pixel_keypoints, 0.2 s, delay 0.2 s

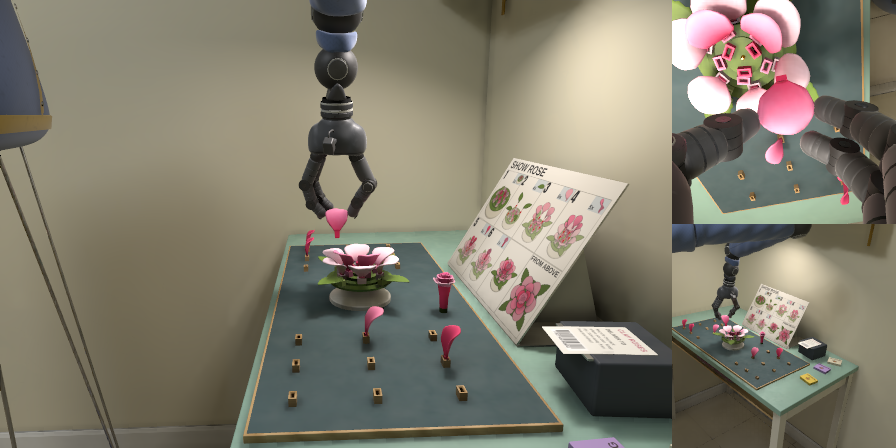R 5 -35 914, 2 92 39, -97 -9 24, 36, tips 0 -30 176, 15 32 178, -15 24 177. Base. Camera 1174, -2 -97 -23

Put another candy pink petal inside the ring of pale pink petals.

R507384506511471517492473485t500507498i500491498m500500500 B500500500
